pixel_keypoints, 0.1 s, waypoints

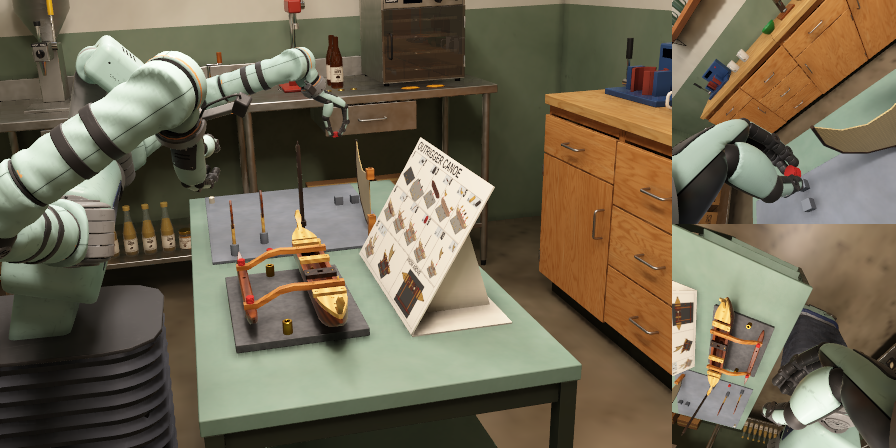R -175 -91 1052, 17 -18 97, -22 95 21, 20, tips 13 23 105, 20 56 106, 5 56 105. L 0 -235 1905, 2 95 31, -90 15 -41, 9, tips 12 -27 104, 20 -47 105, 5 -49 105. Base. Camera 626, -5 -95 -32

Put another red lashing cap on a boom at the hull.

R345416500379384500374421500t500501500i500500500m500499500 L501303436498379438505378436t501495499i499503498m499503498 B500500500
